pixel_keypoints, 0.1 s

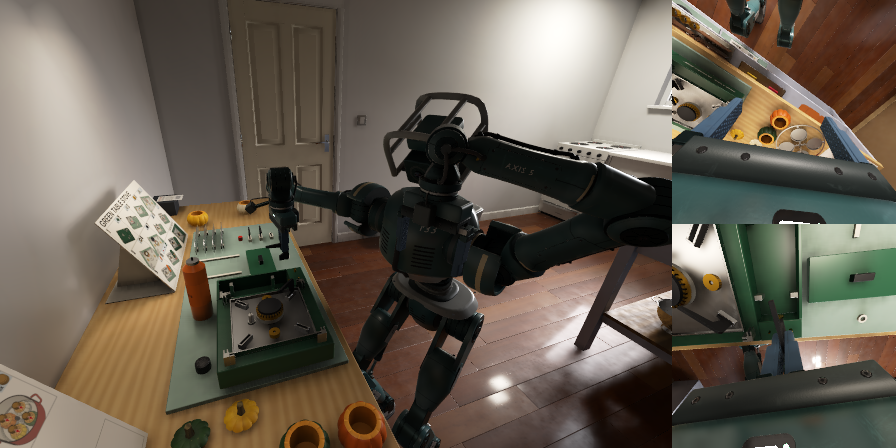R -155 67 899, -2 91 42, -48 -38 79, 4. L 174 61 575, -2 91 42, 67 32 -67, 110. Base. Camera 618, 2 -91 -42

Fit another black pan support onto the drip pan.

R447481455450540460449536454 L600457500
